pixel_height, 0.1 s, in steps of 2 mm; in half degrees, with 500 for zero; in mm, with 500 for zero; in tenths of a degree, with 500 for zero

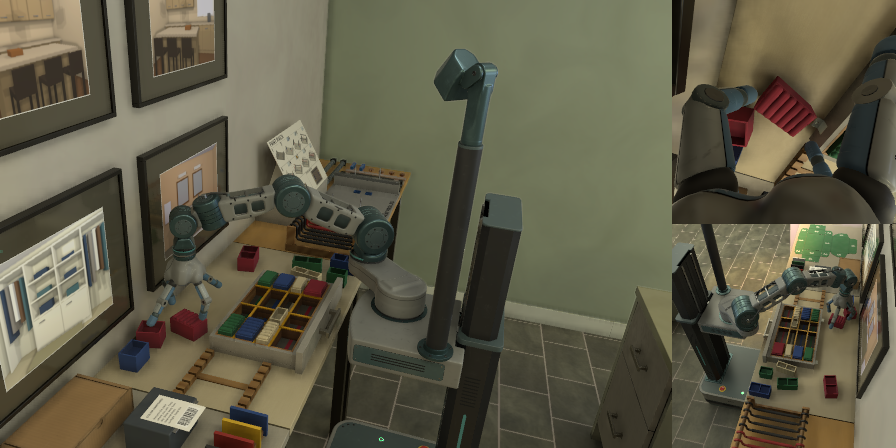R -355 884 1333, 0 100 0, 84 0 -54, 98, tips 0 -59 158, 124 0 138, 0 59 158, -124 0 138. Base. Camera 1749, 3 41 91, 100 -7 0

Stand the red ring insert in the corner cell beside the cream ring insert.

R186309427500494500501t500500500i500500501m500501500r500500500 B500500500
